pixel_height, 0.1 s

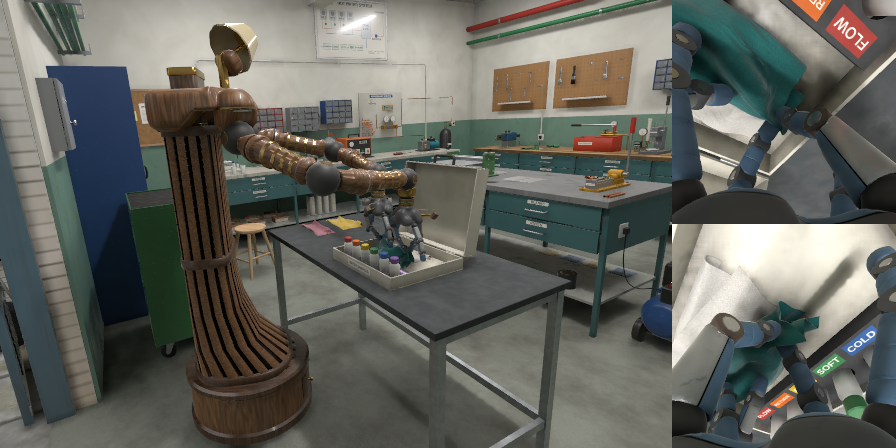R 254 518 1513, -1 100 0, -93 -1 -37, 0, tips 0 -18 177, 115 0 177, -3 1 178, -124 0 174. L 163 515 1684, 0 100 0, -95 0 -31, 0, tips 0 0 176, 115 0 177, 1 -18 176, -127 0 172. Base. Camera 590, -1 26 97, 100 5 0

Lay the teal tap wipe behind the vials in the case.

R409249063500500500500t500516490i500500500m503474481r495500496 L381237066500500500500t500485489i500500500m500521487r498500499 B500500500
